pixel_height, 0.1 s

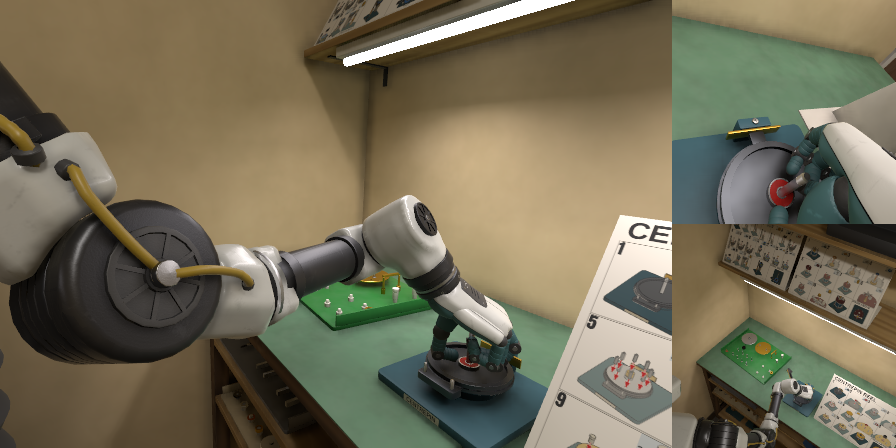R 195 282 472, 3 99 14, 98 0 -19, 19, tips 17 23 106, 17 71 107, 6 44 74, -10 41 66, -21 39 59. Base. Camera 323, 1 19 98, 100 -4 0

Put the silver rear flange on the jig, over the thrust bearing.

R470353058500500500499t500501500i500499500m500500500r500499500l500500499 B500500500
